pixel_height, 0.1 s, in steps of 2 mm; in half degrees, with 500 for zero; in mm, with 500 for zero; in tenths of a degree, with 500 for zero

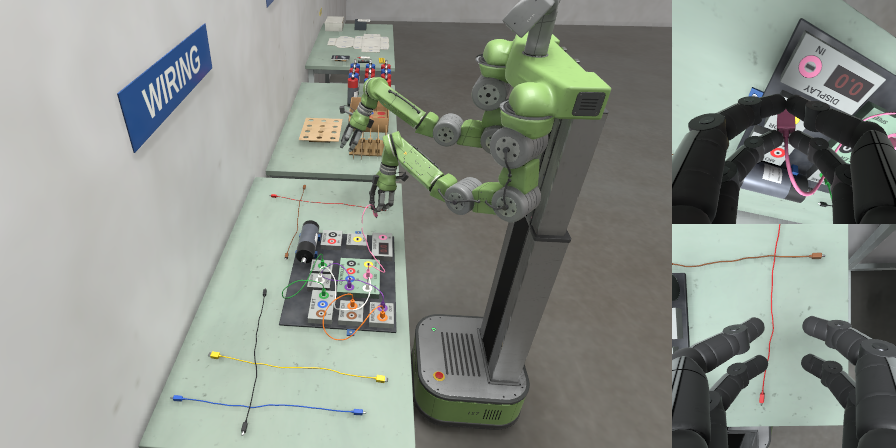R 45 857 1710, -41 91 3, 8 0 100, 30, tips 18 -23 147, 18 23 146, -18 23 147, -18 -23 147. L 158 979 1441, -16 99 -5, 35 1 -94, 0, tips 18 9 143, 18 -6 143, -18 -8 147, -18 13 147. Base. Camera 1925, 0 59 81, 100 0 0

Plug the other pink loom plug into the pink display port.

R346143534500500500499t500501500i500500500m500500500r500499500 L383209472495523516507t500504501i500495502m500506497r500493497 B500500500
